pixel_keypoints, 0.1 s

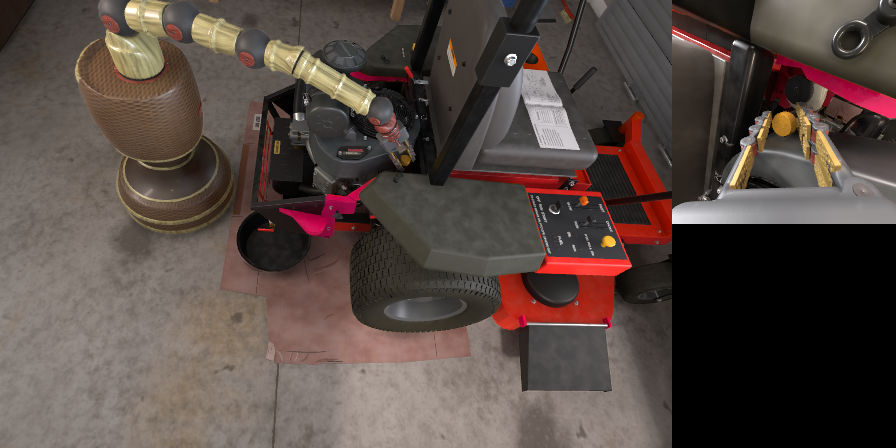R 251 -231 1409, 43 41 80, -83 54 16, 41. Camera 1727, 11 -50 -86

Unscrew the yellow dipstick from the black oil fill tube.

R558375500573398501563410499
